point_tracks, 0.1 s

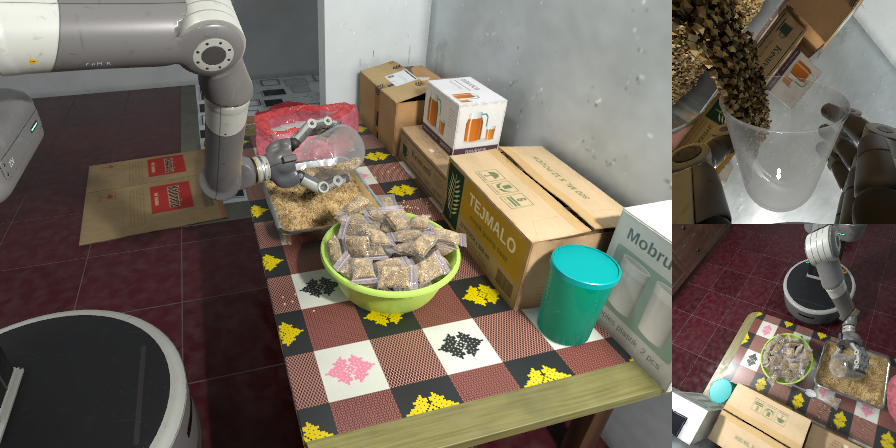R -5 -171 1172, 88 -25 40, -27 -96 0, 100, tips 0 -65 176, 30 57 178, 0 58 178, -30 60 178. Camera 689, 0 -83 -56
0: (287.3, 162.2, 1.124)
1: (339.7, 176.3, 1.172)
2: (326.4, 128.6, 1.172)
3: (0.000, -0.065, 0.176)
4: (0.030, 0.057, 0.178)
5: (0.000, 0.058, 0.178)
6: (-0.030, 0.060, 0.178)

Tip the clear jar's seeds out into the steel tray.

0: (285.0, 160.4, 1.133)
1: (338.5, 169.6, 1.168)
2: (322.9, 132.2, 1.194)
3: (0.000, -0.042, 0.176)
4: (0.030, 0.044, 0.178)
5: (0.000, 0.044, 0.178)
6: (-0.030, 0.046, 0.178)
